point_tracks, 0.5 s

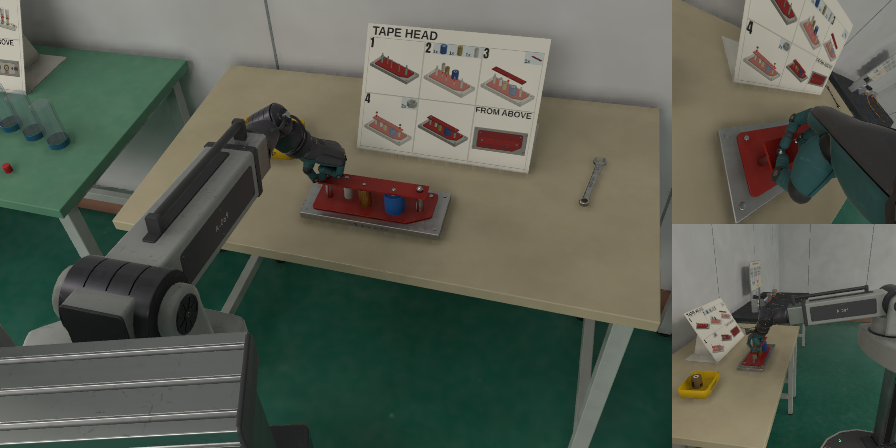R -16 -100 1474, 8 70 71, 93 -32 21, 0, tips 17 36 105, 23 57 103, 7 32 71, -8 29 64, -17 31 57. Base. Camera 1058, -10 -70 -71
0: (322.7, 135.4, 1.389)
1: (323.5, 179.5, 1.472)
2: (331.9, 176.8, 1.476)
3: (0.017, 0.036, 0.105)
4: (0.023, 0.057, 0.103)
5: (0.007, 0.032, 0.071)
6: (-0.008, 0.029, 0.064)
7: (-0.017, 0.031, 0.057)
base: (0.000, 0.000, 0.000)

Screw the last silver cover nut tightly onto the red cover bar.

0: (320.2, 135.6, 1.392)
1: (322.0, 177.6, 1.480)
2: (330.2, 179.4, 1.473)
3: (0.020, 0.047, 0.098)
4: (0.021, 0.047, 0.097)
5: (0.007, 0.033, 0.070)
6: (-0.008, 0.029, 0.063)
